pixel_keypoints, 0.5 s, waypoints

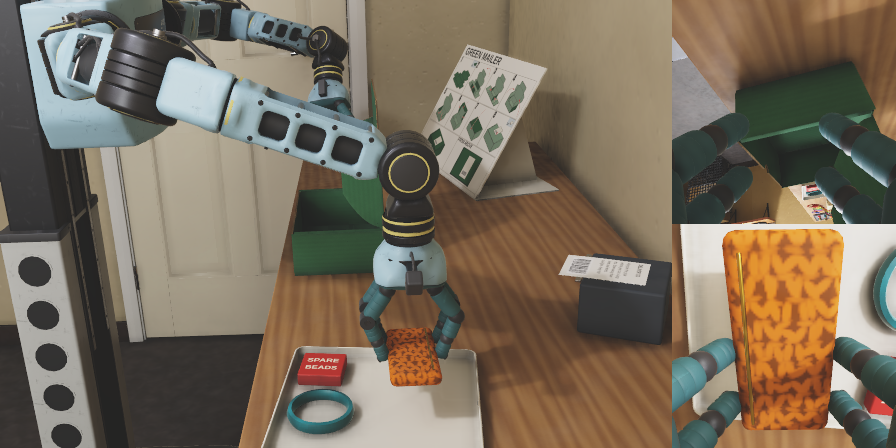R 90 142 944, 5 94 34, -100 5 3, 52, tips 19 -34 130, 19 35 131, -19 35 131, -19 -34 131. L -11 -158 1580, 3 97 -26, 96 -11 -27, 40, tips 19 28 131, 19 -28 131, -19 -28 131, -19 28 131. Base. Camera 534, -5 -94 -34

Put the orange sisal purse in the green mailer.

R491441652514558657477570636t500512498i500479495m500479496r500520495 L492300500509379500479385501t500500500i500500500m500500500r500500500 B500500500
